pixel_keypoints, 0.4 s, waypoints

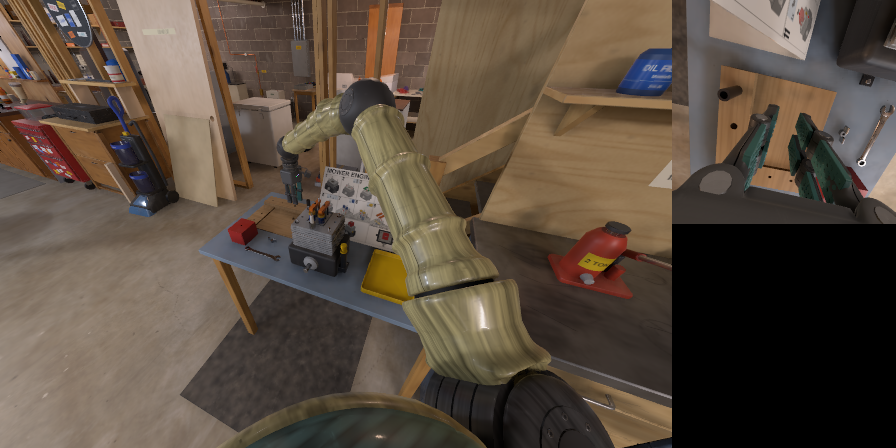R -186 -118 1015, 0 78 62, -44 56 -70, 24. Base. Head -32 38. Camera 683, 0 -79 -62

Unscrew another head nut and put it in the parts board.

R462402323470444335461450338 B500500500 E501500
